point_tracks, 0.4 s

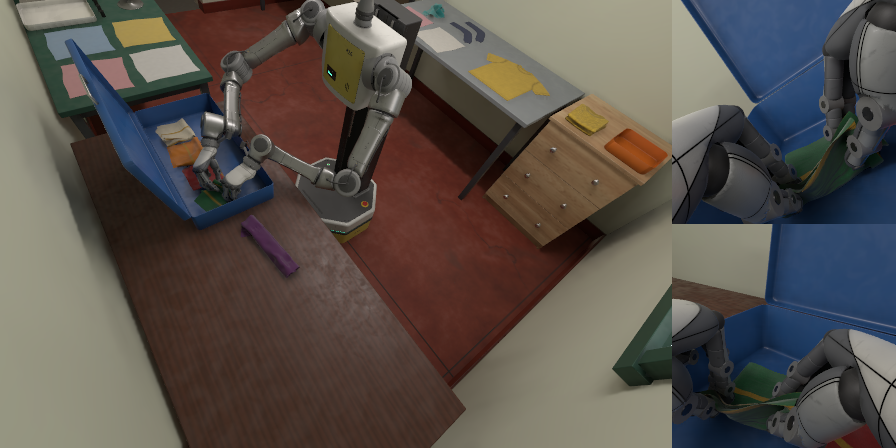R -457 -142 1156, 27 81 51, -58 56 -58, 0, tips 17 43 134, 25 59 136, 6 59 135, -11 45 63. L -398 -98 1138, -32 70 63, 53 -42 74, 0, tips 17 -40 136, 26 -54 136, 8 -54 137, -11 -47 60. Base. Camera 1776, 14 -53 -84
0: (200.2, 156.8, 1.094)
1: (218.0, 184.5, 1.162)
2: (213.7, 187.1, 1.150)
3: (0.017, 0.043, 0.134)
4: (0.025, 0.059, 0.136)
5: (0.006, 0.059, 0.135)
6: (-0.011, 0.045, 0.063)
10: (232.9, 171.2, 1.062)
11: (231.5, 196.1, 1.146)
12: (227.3, 198.0, 1.131)
13: (0.017, -0.040, 0.136)
14: (0.026, -0.054, 0.136)
15: (0.008, -0.054, 0.137)
16: (-0.011, -0.047, 0.060)
base: (0.000, 0.000, 0.000)

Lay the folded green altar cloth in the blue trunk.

0: (202.1, 157.3, 1.103)
1: (220.0, 184.5, 1.172)
2: (215.9, 187.1, 1.161)
3: (0.017, 0.047, 0.133)
4: (0.025, 0.056, 0.134)
5: (0.006, 0.057, 0.134)
10: (234.7, 171.3, 1.072)
11: (233.5, 195.8, 1.156)
12: (229.4, 197.7, 1.141)
13: (0.019, -0.057, 0.130)
14: (0.023, -0.046, 0.133)
15: (0.006, -0.045, 0.132)
